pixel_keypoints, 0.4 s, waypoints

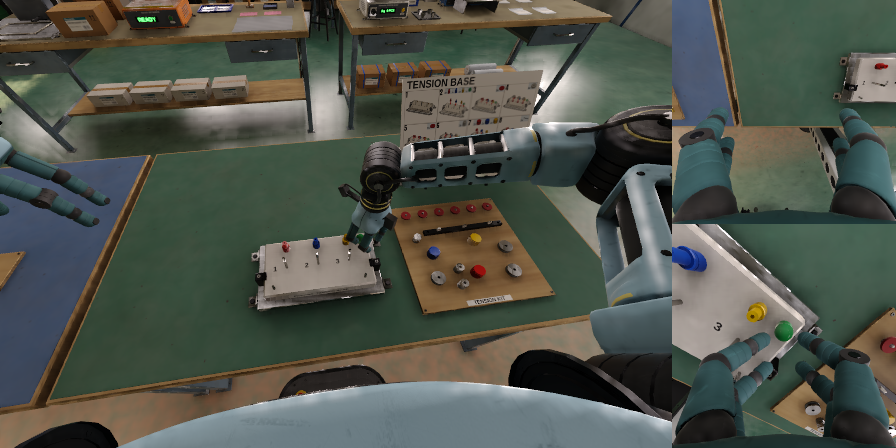R 76 35 588, 0 58 81, 67 -60 43, 27, tips 18 -22 131, 19 22 131, -19 21 130, -19 -21 130. L -401 -15 328, 0 58 81, 99 -11 8, 112, tips 19 66 131, 19 -66 131, -19 -66 131, -19 66 131. Base. Camera 569, 0 -58 -82

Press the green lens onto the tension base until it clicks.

R537470489525526493535510488t500502500i500497500m500498501r500502501 L110366500 B500500500
